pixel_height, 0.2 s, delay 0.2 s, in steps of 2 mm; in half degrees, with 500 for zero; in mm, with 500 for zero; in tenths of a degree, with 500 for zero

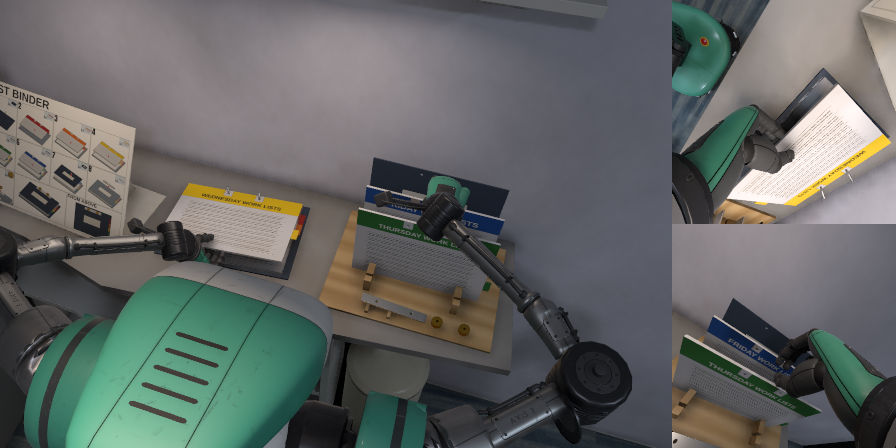R 238 927 795, 8 97 25, 28 -26 92, 10, tips 15 36 124, 23 61 125, 7 61 125, -10 41 65, -22 39 59. L -238 1142 864, 34 42 84, 19 -91 38, 4, tips 15 -34 125, 21 -53 126, 5 -53 125, -12 -51 123, -28 -53 110. Base. Camera 2050, 4 77 63, 100 -5 0

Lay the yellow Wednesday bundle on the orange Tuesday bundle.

R430221546500500500503t500497501i500500501m500500501r500500501l500500499 L208245452470499509512t500505500i500492500m500493500r500490499l501489499
